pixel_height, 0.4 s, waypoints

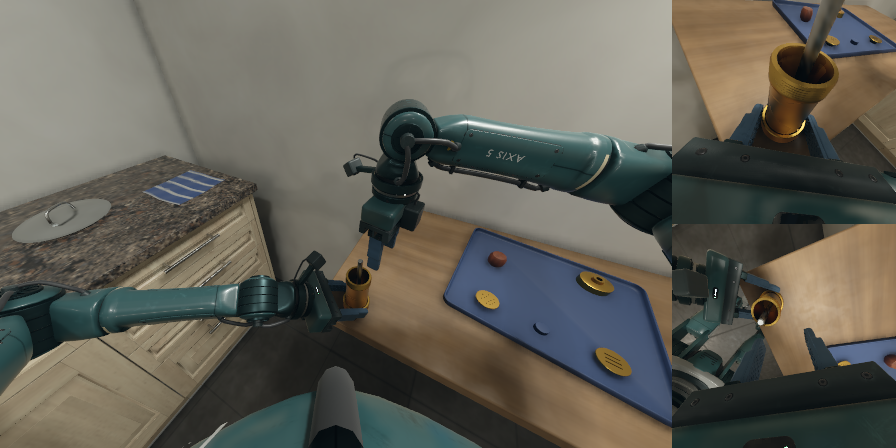R 83 292 283, -1 100 -1, 57 1 82, 55. L 40 435 276, 81 50 31, 36 0 -93, 57. Base. Camera 454, 0 63 78, 100 0 0

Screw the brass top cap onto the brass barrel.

R455252147499552499531 L353298019500500500490 B500500500
